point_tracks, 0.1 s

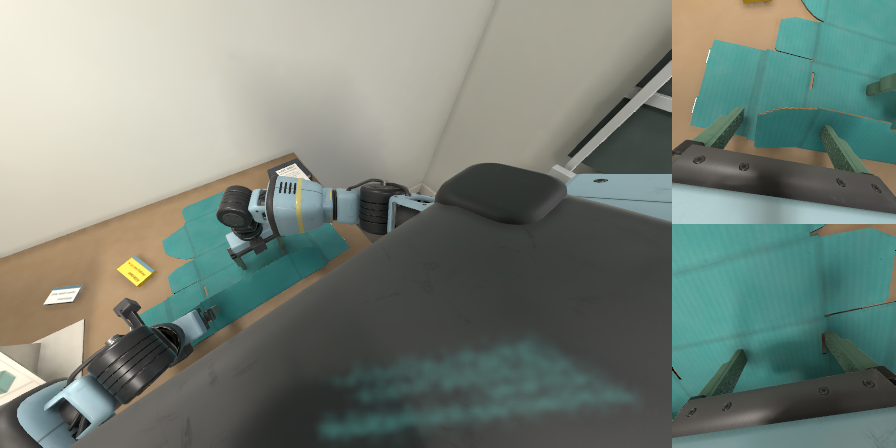R -211 88 648, 0 60 80, 82 -46 34, 109. L -330 228 505, -26 18 95, 83 -45 32, 106. Base. Camera 586, 0 -60 -80
0: (249.2, 229.7, 0.552)
1: (240.6, 265.2, 0.626)
2: (282.0, 242.4, 0.670)
10: (164.0, 341.0, 0.391)
11: (216.5, 308.0, 0.525)
12: (158.0, 341.6, 0.485)
base: (0.000, 0.000, 0.000)

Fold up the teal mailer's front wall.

0: (250.6, 231.3, 0.561)
1: (242.1, 266.2, 0.635)
2: (283.2, 243.5, 0.679)
10: (168.8, 354.1, 0.368)
11: (214.4, 320.7, 0.497)
12: (168.6, 348.4, 0.465)
